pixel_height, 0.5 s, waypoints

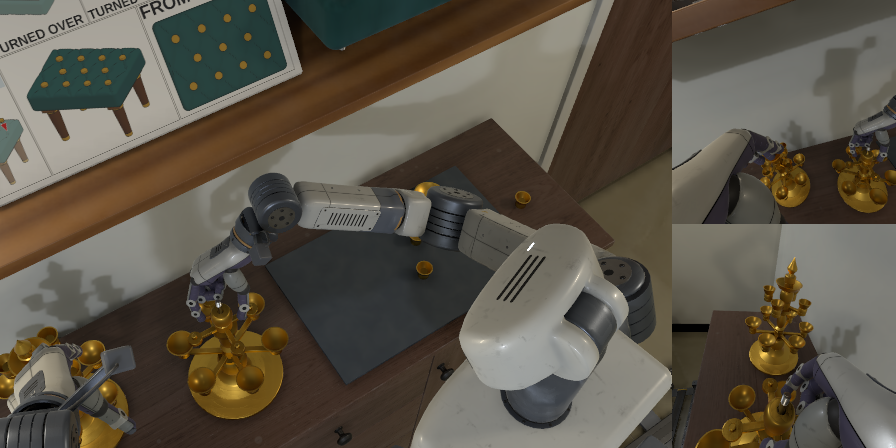R -180 1103 576, 5 91 -41, -100 3 -4, 32, tips 15 14 125, 15 79 125, 7 43 70, -10 40 61, -22 40 55. L -269 830 335, 25 94 24, 68 0 -73, 96, tips 15 12 123, 21 -106 124, 4 -106 125, -13 -107 122, -28 -104 102. Base. Camera 1351, 1 83 56, 100 -1 0

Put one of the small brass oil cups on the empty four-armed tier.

R219305256500500501499t500501500i500500500m499500502r500500504l501499504 L096388521499500501500 B500500500
